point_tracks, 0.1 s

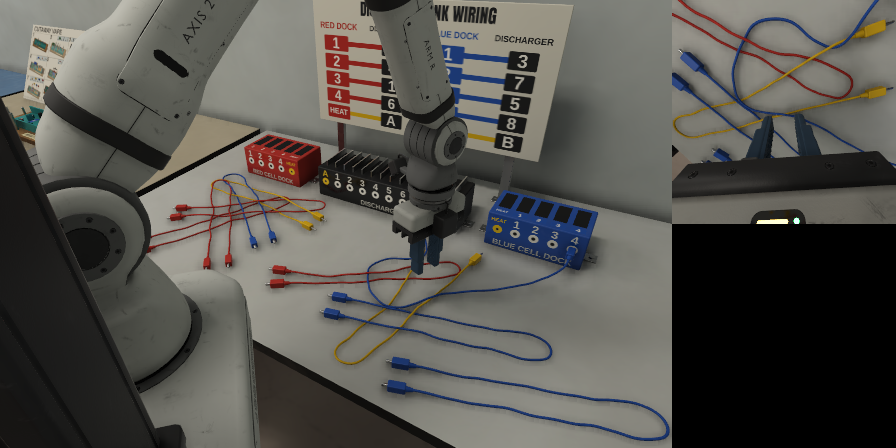R 150 64 756, 5 83 55, 83 -34 44, 26. Base. Camera 1316, -4 -83 -56
0: (429.3, 199.5, 0.690)
1: (414.0, 266.1, 0.746)
2: (434.2, 255.8, 0.766)
base: (0.000, 0.000, 0.000)

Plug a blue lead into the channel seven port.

0: (392.3, 206.5, 0.685)
1: (382.3, 274.7, 0.737)
2: (397.5, 260.6, 0.766)
